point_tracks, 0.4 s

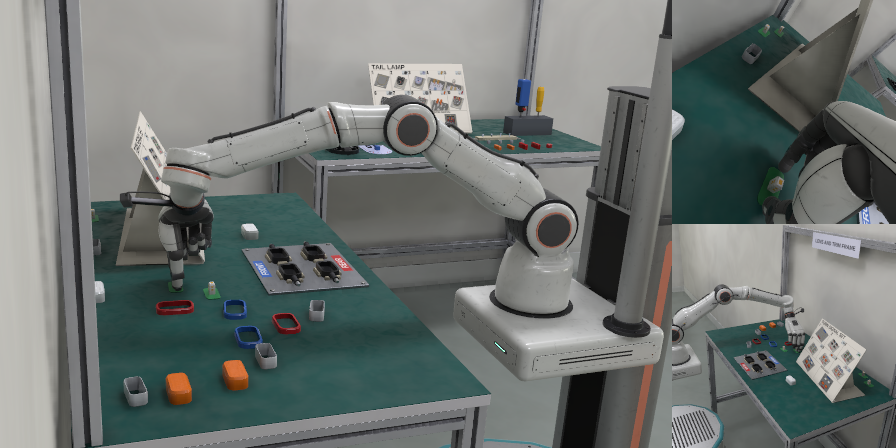R -329 106 1672, -3 95 32, -25 -31 92, 20, tips 22 38 176, 22 98 177, 9 61 104, -14 57 93, -30 55 84. Base. Camera 1459, 4 -95 -31
0: (173.0, 219.2, 1.634)
1: (175.9, 278.2, 1.653)
2: (174.5, 271.0, 1.690)
3: (0.022, 0.038, 0.176)
4: (0.022, 0.098, 0.177)
5: (0.009, 0.061, 0.104)
6: (-0.014, 0.057, 0.093)
7: (-0.030, 0.055, 0.084)
base: (0.000, 0.000, 0.000)

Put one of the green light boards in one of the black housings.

0: (172.9, 218.9, 1.634)
1: (175.7, 277.5, 1.655)
2: (174.4, 271.2, 1.687)
3: (0.021, 0.042, 0.177)
4: (0.022, 0.093, 0.178)
5: (0.008, 0.061, 0.106)
